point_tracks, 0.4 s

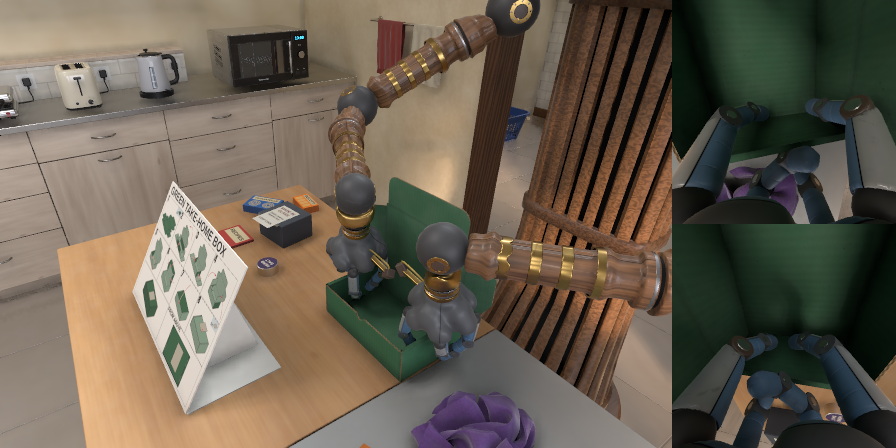R 51 138 1045, 5 69 72, -98 -9 16, 0, tips 0 -27 184, 25 -3 182, -1 -28 109, 0 10 167. L 207 247 867, 15 74 66, 21 -67 71, 9, tips 0 55 181, 41 -3 184, -3 26 113, -5 -12 173. Base. Camera 1487, -1 -87 -50
0: (355.5, 248.1, 0.958)
1: (360.6, 281.2, 1.043)
2: (352.3, 280.3, 1.046)
3: (0.000, -0.027, 0.184)
4: (0.025, -0.003, 0.182)
5: (-0.001, -0.028, 0.109)
6: (0.000, 0.010, 0.167)
10: (440.2, 310.5, 0.788)
11: (439.7, 341.0, 0.877)
12: (439.1, 353.9, 0.856)
13: (0.000, 0.055, 0.181)
14: (0.041, -0.003, 0.184)
15: (-0.003, 0.026, 0.113)
16: (-0.005, -0.012, 0.173)
base: (0.000, 0.000, 0.000)

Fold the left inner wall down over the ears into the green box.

0: (354.5, 255.5, 0.970)
1: (358.7, 286.1, 1.058)
2: (350.5, 285.1, 1.061)
3: (0.000, -0.043, 0.184)
4: (0.034, -0.001, 0.182)
5: (0.002, -0.024, 0.121)
6: (-0.009, 0.008, 0.176)
10: (438.4, 311.6, 0.792)
11: (438.5, 341.2, 0.882)
12: (437.8, 355.7, 0.859)
14: (0.041, -0.003, 0.183)
15: (0.004, 0.022, 0.124)
